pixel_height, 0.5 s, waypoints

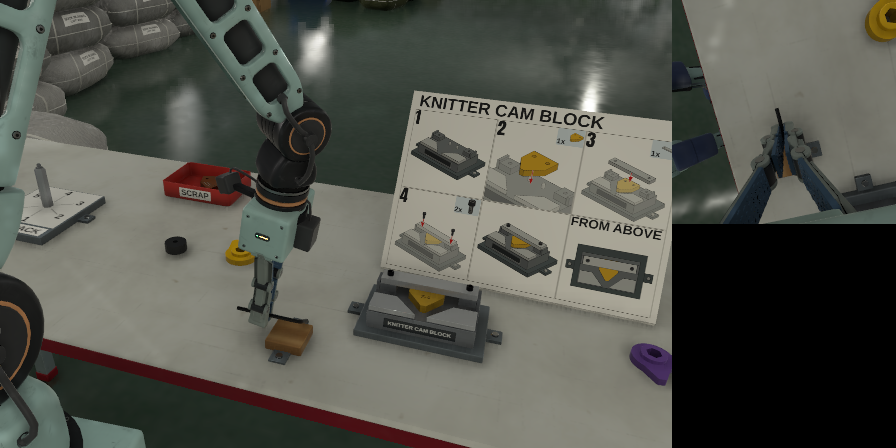R -88 488 645, -17 98 7, 29 -2 96, 4. Base. Camera 530, 1 48 88, 100 -3 0

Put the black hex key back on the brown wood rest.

R256325029514500497496 B500500500
